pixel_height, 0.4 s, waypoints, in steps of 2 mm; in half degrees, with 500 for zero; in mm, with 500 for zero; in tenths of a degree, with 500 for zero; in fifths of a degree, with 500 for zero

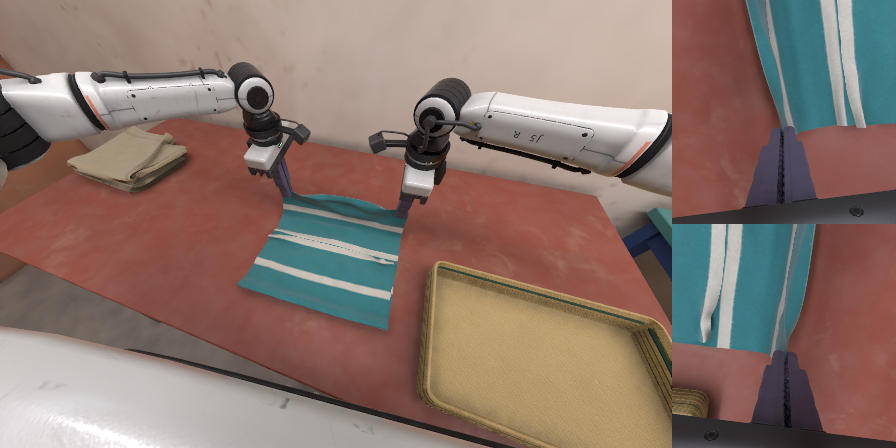R 158 395 370, 3 99 15, 27 -15 95, 3. L -130 396 445, 4 99 15, -27 15 -95, 2. Base. Head 12 50. Camera 1288, 0 77 64, 100 0 0

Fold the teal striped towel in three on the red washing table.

R402211455506501497501 L282190454505500498498 B500500500 E499500
